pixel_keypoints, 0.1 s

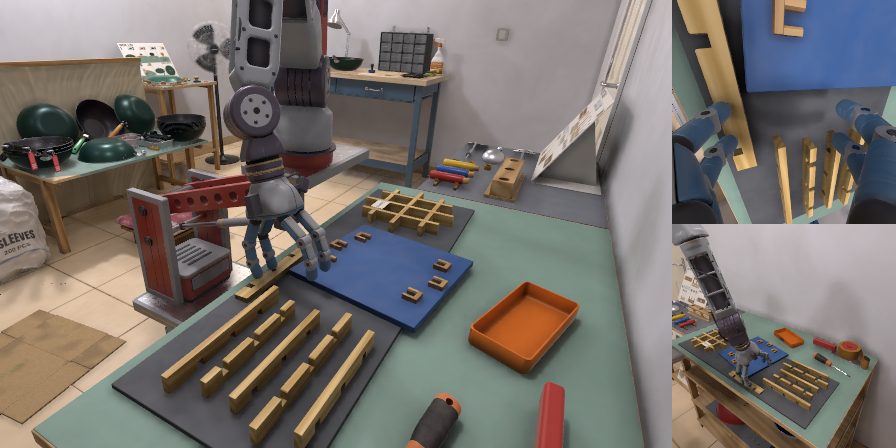R -77 71 671, 21 95 22, 82 -5 -57, 99, tips 19 -58 147, 18 58 147, -18 58 147, -18 -58 147. Base. Camera 406, 4 -90 -43

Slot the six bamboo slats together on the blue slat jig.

R446454536438555535490556527t500495500i500500500m500500500r500500500 B500500500
